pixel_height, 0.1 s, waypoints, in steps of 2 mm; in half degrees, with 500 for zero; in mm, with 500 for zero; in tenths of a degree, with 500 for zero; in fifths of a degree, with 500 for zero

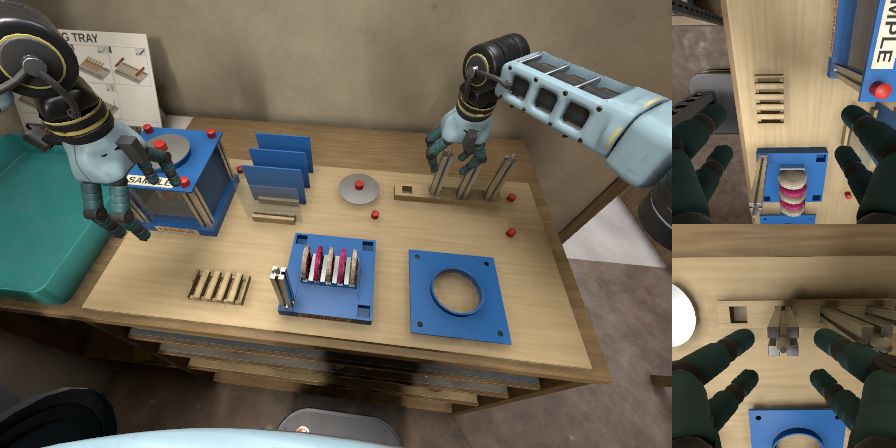R 239 445 485, 2 99 13, 99 0 -11, 44, tips 19 -30 131, 19 30 131, -19 29 131, -19 -29 131. L -282 351 292, 0 100 1, 13 -1 99, 86, tips 19 51 131, 19 -51 131, -19 -51 131, -19 51 131. Base. Head 7 54. Camera 1457, 0 81 59, 100 0 0

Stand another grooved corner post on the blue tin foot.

R447162503500500500501t500500500i500500500m500500500r500500500 L146202553500500501501t500500500i500500500m500499500r500501500 B500500500 E503500
